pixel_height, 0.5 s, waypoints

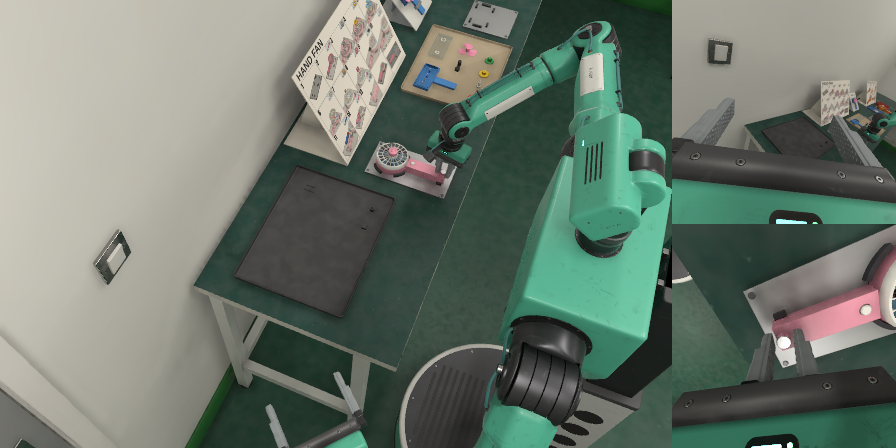R 320 1477 1132, 0 100 0, -82 0 57, 22. L -37 1051 342, -41 7 91, 90 -13 41, 110. Base. Camera 1526, 1 84 54, 100 -1 0

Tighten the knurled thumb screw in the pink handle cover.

R443170049500372500500 L305396476500500500500 B500500500
